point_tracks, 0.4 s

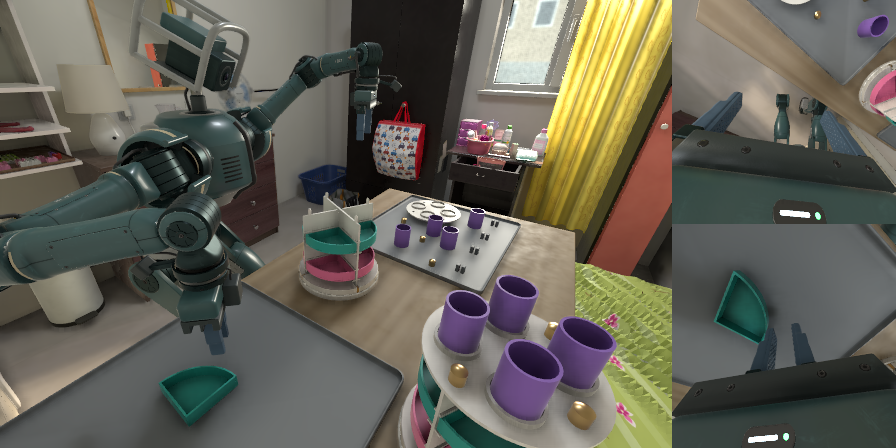R -185 181 477, -1 89 47, -16 -46 87, 22. L 87 -283 932, -2 89 45, -27 43 -86, 110. Base. Camera 1240, 2 -89 -46
0: (203.7, 276.8, 0.421)
1: (215.8, 348.6, 0.459)
2: (220.5, 327.4, 0.496)
10: (365.5, 89.0, 0.878)
11: (358.9, 135.3, 0.876)
12: (366.7, 128.0, 0.988)
base: (0.000, 0.000, 0.000)

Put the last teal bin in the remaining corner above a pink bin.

0: (181.0, 289.6, 0.400)
1: (194.2, 364.2, 0.437)
2: (202.0, 340.7, 0.474)
10: (365.5, 89.2, 0.878)
11: (358.9, 135.5, 0.877)
12: (366.8, 128.1, 0.988)
